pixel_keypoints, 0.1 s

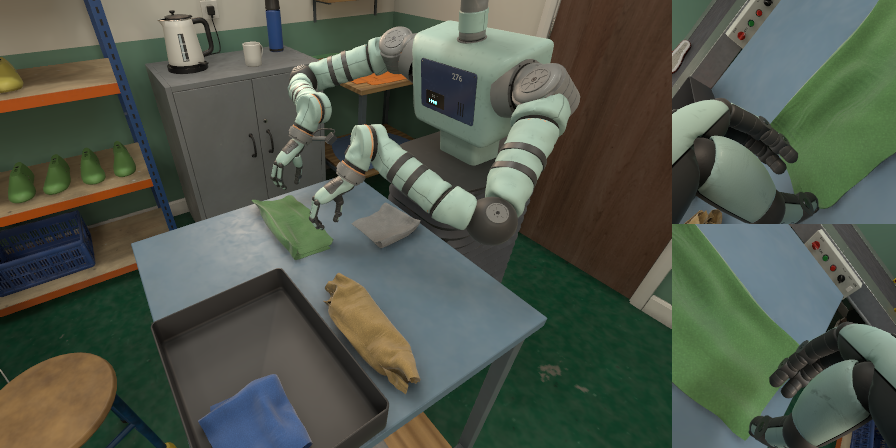R -124 -110 1007, 2 79 61, -81 37 -45, 27, tips 13 20 104, 18 58 105, 4 59 105. L -19 -8 868, 2 79 61, 89 -30 36, 27, tips 13 -19 104, 17 -59 105, 3 -59 105. Base. Camera 576, -1 -80 -60

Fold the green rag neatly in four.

R453376508465433508448443504t500500500i500501500m500500500 L493427509502490506487497508t500500500i500499500m500500500 B500500500
